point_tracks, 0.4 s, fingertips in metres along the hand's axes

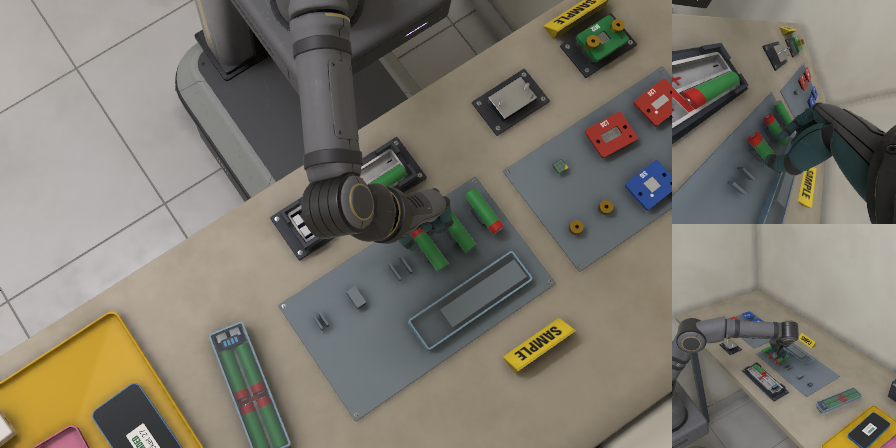R 115 14 1219, 16 51 85, 85 -51 15, 16, tips 13 19 104, 13 59 106, 5 36 62. Base. Camera 1230, 0 -28 -96
0: (416.9, 182.8, 1.117)
1: (413.2, 241.3, 1.216)
2: (436.8, 226.7, 1.222)
3 thumb: (0.013, 0.019, 0.104)
4 index: (0.013, 0.059, 0.106)
5 middle: (0.005, 0.036, 0.062)
base: (0.000, 0.000, 0.000)

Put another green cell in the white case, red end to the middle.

0: (417.5, 185.7, 1.121)
1: (414.6, 243.8, 1.220)
2: (437.6, 228.8, 1.226)
3 thumb: (0.013, 0.020, 0.104)
5 middle: (0.005, 0.037, 0.062)
